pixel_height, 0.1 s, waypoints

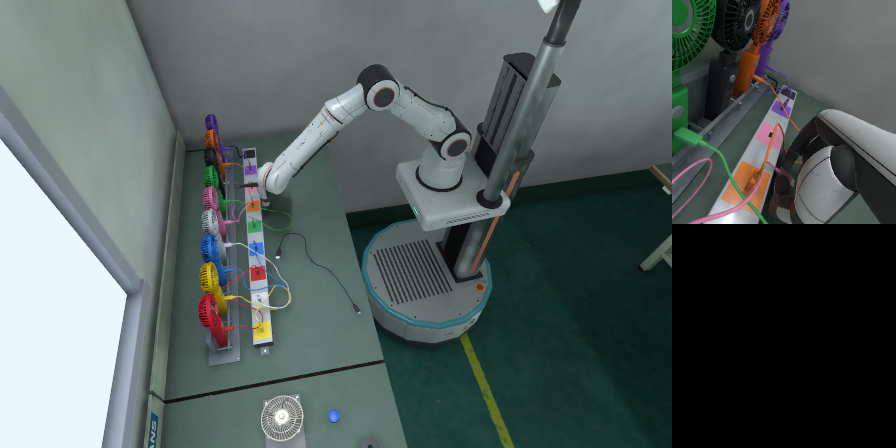R -280 1113 1050, -16 99 4, -12 -6 99, 2, tips 25 49 154, 26 82 157, 9 63 93, -14 59 83, -31 58 76. Base. Camera 1137, -1 77 64, 100 1 0

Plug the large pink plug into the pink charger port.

R264199018500499500498t500502499i500498499m500499501r500500500l501500501 B500500500
